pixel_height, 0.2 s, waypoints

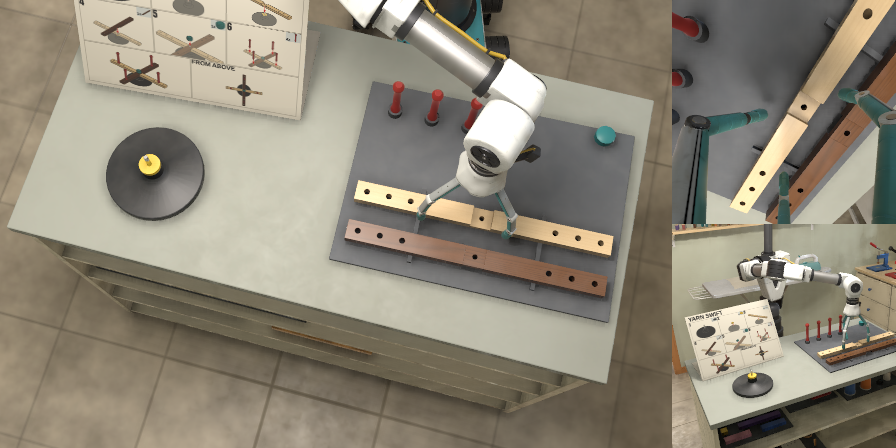R 222 1371 461, 0 100 0, -23 0 -97, 122, tips 0 -31 199, 74 43 199, -74 43 199. Base. Camera 1422, -1 96 29, 100 1 0

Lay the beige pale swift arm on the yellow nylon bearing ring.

R466205032500500500499t500500500i500500500m500500500 B500500500
